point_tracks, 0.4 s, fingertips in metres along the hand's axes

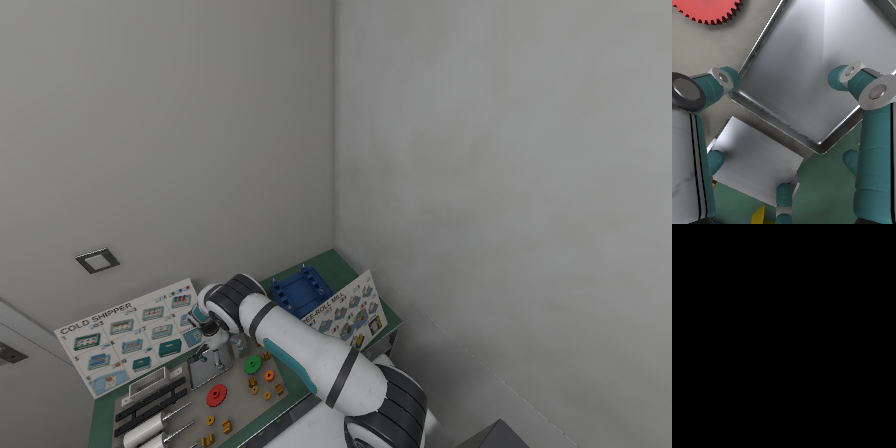R -467 515 928, -1 80 60, -30 -57 77, 126, tips 0 -71 146, 68 -22 147, 42 57 147, -41 57 146, -68 -22 147. Base. Camera 1033, 0 -80 -60
0: (213.2, 332.4, 0.857)
1: (220.8, 365.9, 0.872)
2: (223.8, 330.8, 0.984)
3 thumb: (0.000, -0.071, 0.146)
4 index: (0.068, -0.022, 0.147)
5 middle: (0.042, 0.057, 0.147)
6 ring: (-0.041, 0.057, 0.146)
7 little: (-0.068, -0.022, 0.147)
base: (0.000, 0.000, 0.000)

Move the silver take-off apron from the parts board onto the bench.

0: (212.6, 333.2, 0.856)
1: (220.0, 369.3, 0.865)
2: (223.5, 329.3, 0.991)
3 thumb: (0.000, -0.080, 0.146)
4 index: (0.076, -0.025, 0.147)
5 middle: (0.047, 0.065, 0.147)
6 ring: (-0.049, 0.067, 0.147)
7 little: (-0.077, -0.025, 0.147)
